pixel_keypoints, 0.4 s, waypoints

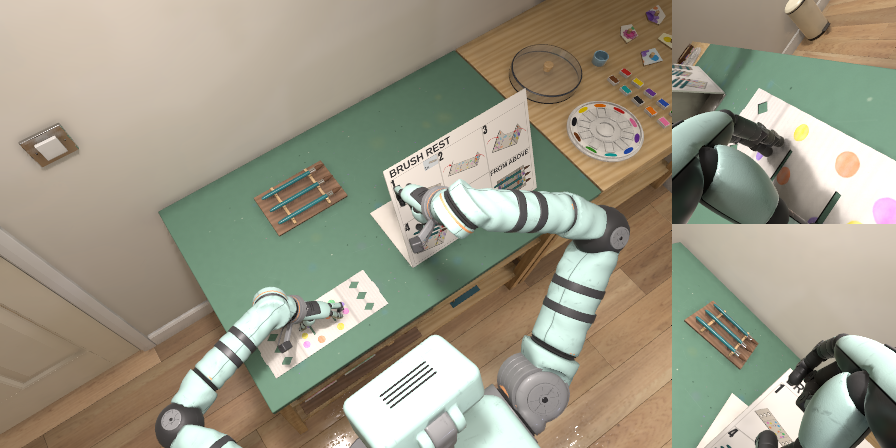R 141 -13 1015, 4 45 89, -48 -77 41, 29, tips 13 11 91, 13 68 91, 5 37 62. L -37 237 1309, 4 44 90, -94 33 -12, 81, tips 13 10 103, 18 -89 104, 2 -92 104. Base. Camera 1285, -4 -45 -89

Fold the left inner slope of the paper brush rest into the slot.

R579440500581505499565472501t500500500i500501500m500500500 L484627500466656502506641498t500500500m503503502
